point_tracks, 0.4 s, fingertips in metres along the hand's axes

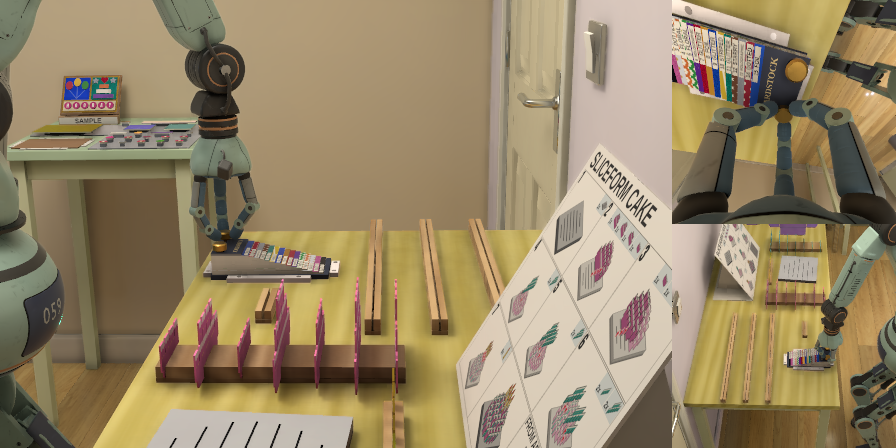R -173 9 1458, 3 96 27, -95 -6 31, 18, tips 0 -17 146, 15 7 145, -15 9 146. Base. Camera 463, -2 -96 -27
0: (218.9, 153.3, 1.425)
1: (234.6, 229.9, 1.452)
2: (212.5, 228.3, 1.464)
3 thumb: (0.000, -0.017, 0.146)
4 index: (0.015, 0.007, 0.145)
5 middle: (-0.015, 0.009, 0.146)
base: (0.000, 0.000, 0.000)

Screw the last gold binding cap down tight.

0: (219.0, 153.8, 1.425)
1: (226.4, 231.2, 1.449)
2: (221.0, 227.8, 1.467)
3 thumb: (0.000, -0.010, 0.143)
4 index: (0.007, 0.005, 0.142)
5 middle: (-0.007, 0.003, 0.142)
